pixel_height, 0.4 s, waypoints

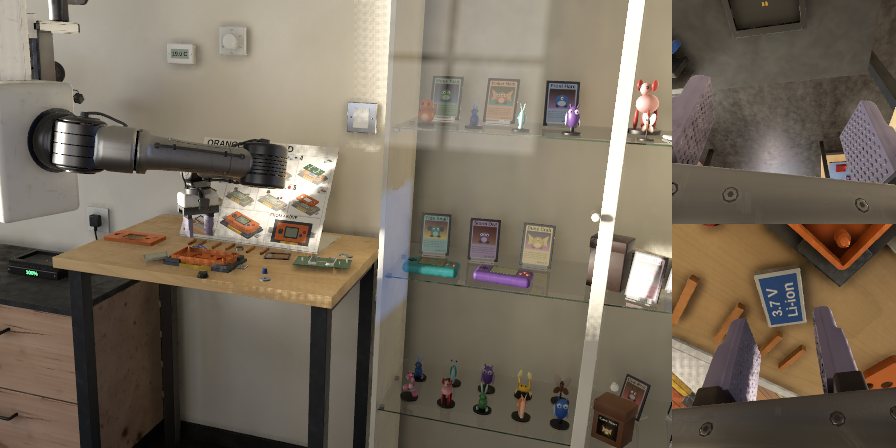R -347 473 1740, 1 100 0, -86 0 -51, 41. L -834 265 2056, 0 100 0, 81 0 -58, 94. Base. Camera 527, 1 25 97, 100 -3 0

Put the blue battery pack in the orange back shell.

R198243018500501501500 B500500500
